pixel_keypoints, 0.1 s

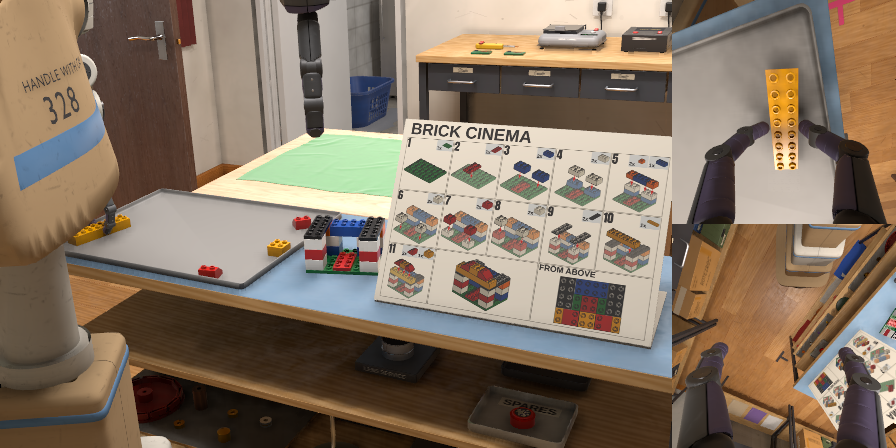R -24 -120 838, 5 93 35, -6 -35 93, 126, tips 0 -74 146, 0 74 147. L -474 1 1663, 5 93 35, -75 -20 64, 34, tips 0 25 146, 0 -25 147. Base. Camera 594, -5 -93 -36

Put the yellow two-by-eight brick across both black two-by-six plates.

R468142499478347500474300500 L255415500258496498270503502t500495500i500505500 B500500500
